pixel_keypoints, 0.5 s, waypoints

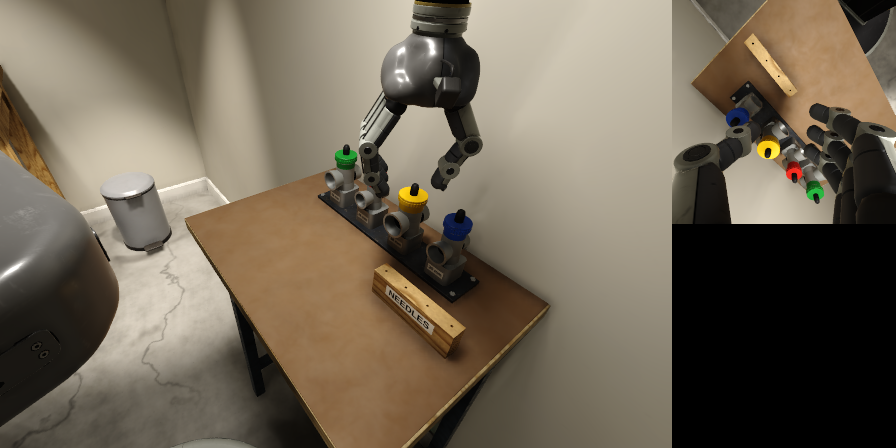R 106 -72 474, -3 79 61, -100 -7 5, 60, tips 0 -43 176, 30 40 178, 0 41 178, -30 40 178. Camera 458, 3 -79 -61

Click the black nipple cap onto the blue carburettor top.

R589291499601425501542420498t500500500i500500500m500500500r500500499
